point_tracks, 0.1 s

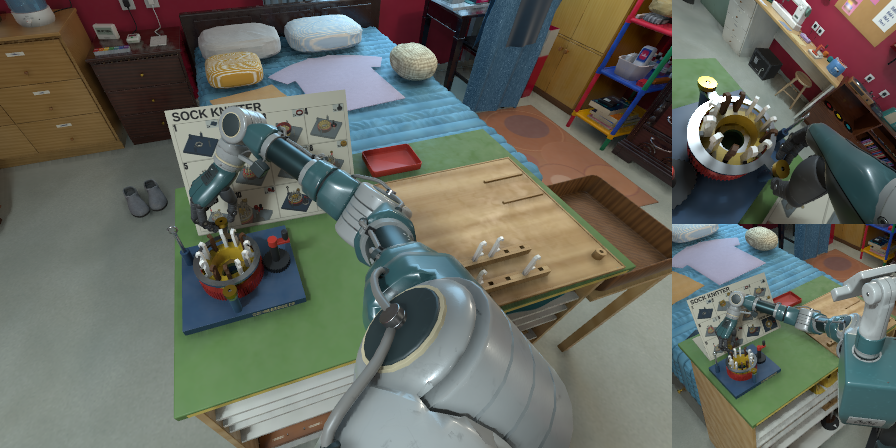R -257 -5 743, 0 67 74, -83 42 -38, 24, tips 14 26 124, 23 65 125, 7 66 125, -10 43 56, -22 42 51. Base. Head -60 48. Camera 648, 0 -67 -74
0: (204.6, 179.7, 0.654)
1: (229.6, 216.6, 0.752)
2: (210.6, 224.8, 0.735)
3: (0.014, 0.026, 0.124)
4: (0.023, 0.065, 0.125)
5: (0.007, 0.066, 0.125)
6: (-0.010, 0.043, 0.056)
7: (-0.022, 0.042, 0.051)
base: (0.000, 0.000, 0.000)
head: (-1.047, 0.833)

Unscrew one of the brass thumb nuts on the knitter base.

0: (205.1, 179.8, 0.654)
1: (231.6, 219.9, 0.745)
2: (209.1, 221.4, 0.742)
3: (0.015, 0.024, 0.125)
4: (0.023, 0.068, 0.125)
5: (0.007, 0.069, 0.125)
7: (-0.021, 0.041, 0.052)
